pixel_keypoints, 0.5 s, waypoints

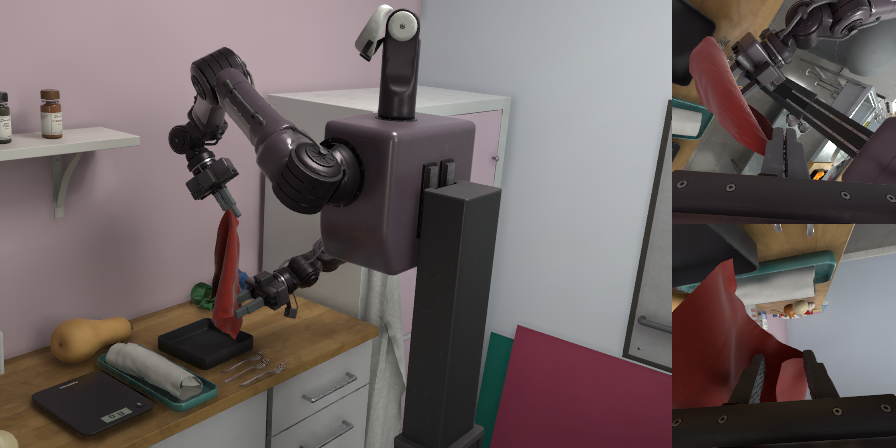R -237 198 1708, -75 39 -53, 64 25 -73, 41. L -236 -24 1699, 54 84 -7, 82 -54 -19, 2. Base. Camera 1708, 6 -96 -27

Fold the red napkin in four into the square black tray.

R438593497392621496404633498 L371419500403478500393488500 B500500500
